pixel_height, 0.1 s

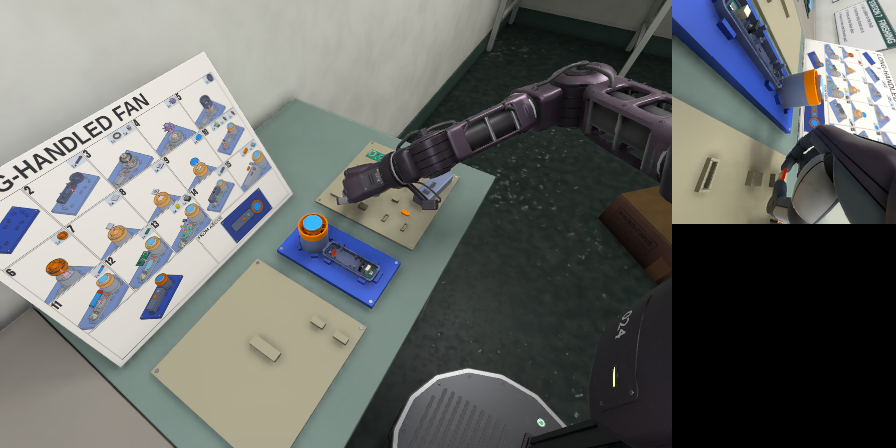R 25 539 482, -21 83 52, -93 0 -36, 5, tips 15 27 90, 15 50 91, 6 38 53, -8 35 47, -18 35 43. Base. Camera 561, -2 79 61, 100 2 0

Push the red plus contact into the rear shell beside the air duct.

R352196023494520498495t501507497i501494497m500500501r500500500l500500500 B500500500
